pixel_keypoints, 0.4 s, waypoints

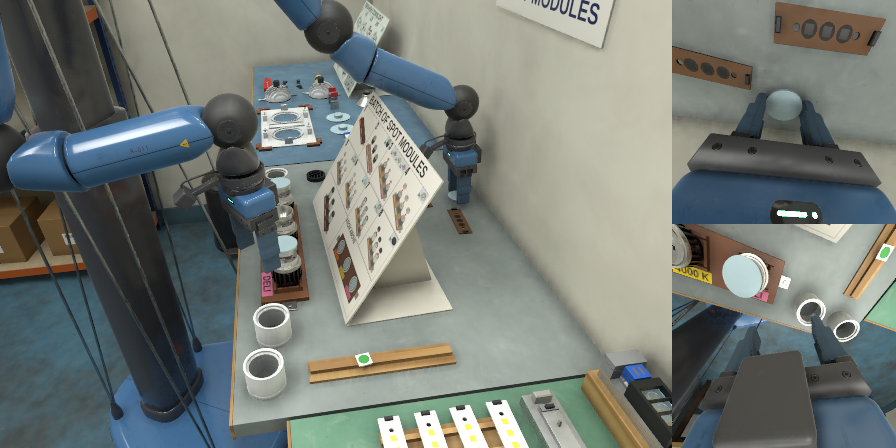R -127 44 780, 8 83 56, 61 40 -68, 74. L 294 -76 1149, 12 82 56, -13 -55 82, 48. Base. Camera 605, -4 -83 -56

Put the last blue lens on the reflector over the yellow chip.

R420502478403589453458600508 L622384501616442498625461503 B500500500
